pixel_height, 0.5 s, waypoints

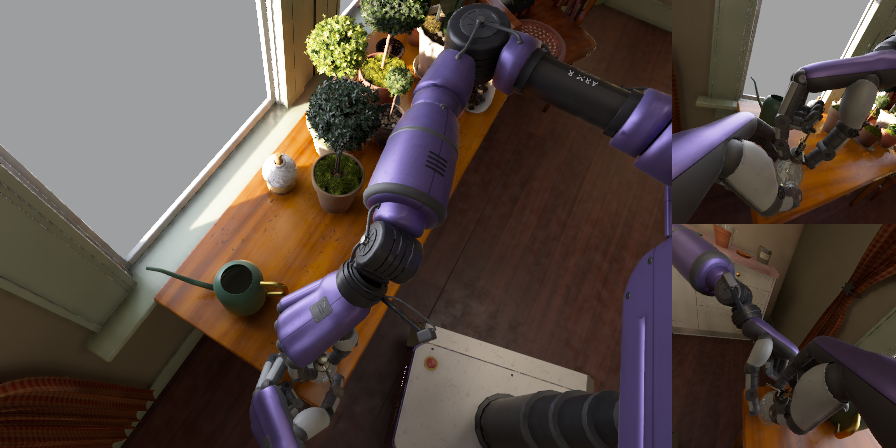R 20 958 129, 8 98 -17, -91 0 -41, 14, tips 26 50 218, 36 107 219, 3 75 129, -18 71 116, -38 68 104. L 18 1022 126, 50 57 65, 79 0 -61, 63, tips 26 -36 218, 42 -125 219, 11 -126 219, -18 -74 99, -39 -73 90. Camera 1062, 5 90 43, 100 -5 0

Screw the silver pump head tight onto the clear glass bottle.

R320363104500502500486t503529491i498476491m505499493r500499494l501501495 L318368039500498500485t502467493i498516497m500515496r500499500l501500500
